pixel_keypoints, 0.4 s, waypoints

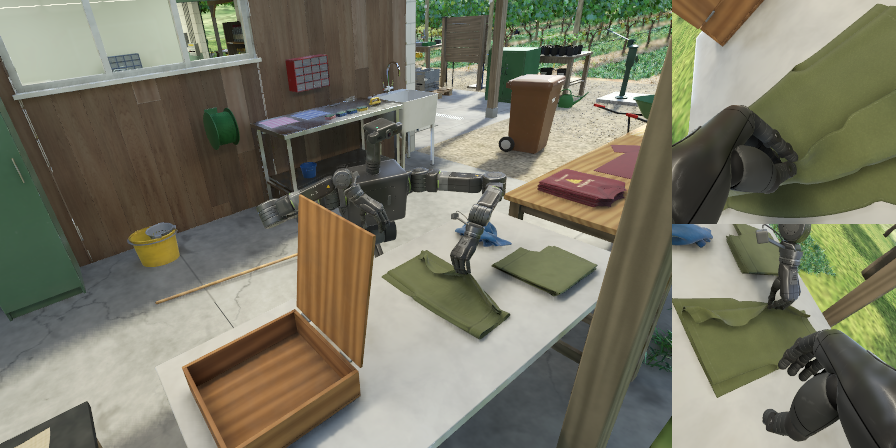R 143 9 1510, 9 88 47, 94 8 -33, 50, tips 15 14 124, 21 79 125, 4 79 125, -13 80 122, -27 82 109. L 474 175 1526, 17 87 46, 78 -40 47, 0, tips 15 -42 124, 22 -53 126, 2 -48 126, -13 -47 121, -28 -49 110. Base. Camera 982, -9 -88 -47

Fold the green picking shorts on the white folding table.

R535459500527501501547503499t500500500i500500500m500500500r500500500l500500500 L629521515628562509625564508t504470485i496520492m502509495r500499500l500499500 B500500500
